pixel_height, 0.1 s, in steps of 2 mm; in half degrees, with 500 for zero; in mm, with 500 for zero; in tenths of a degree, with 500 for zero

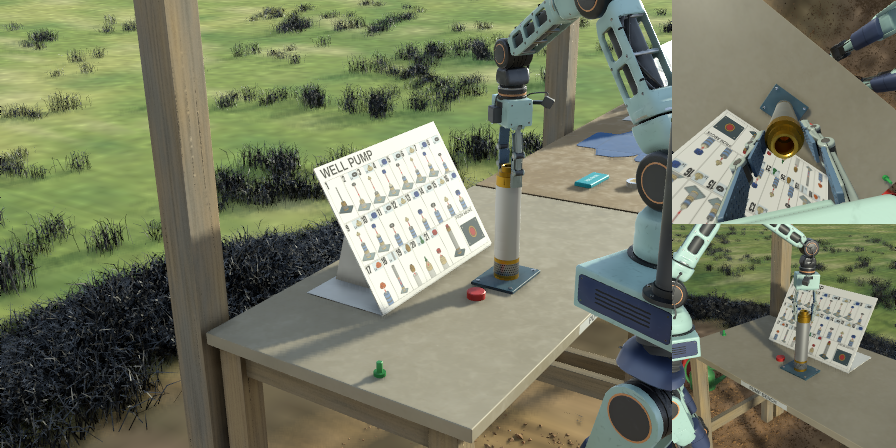R 377 593 1864, 0 100 0, 22 0 -97, 58. Base. Camera 1656, -2 35 94, 100 4 0

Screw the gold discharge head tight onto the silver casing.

R508173532499555500490 B500500500
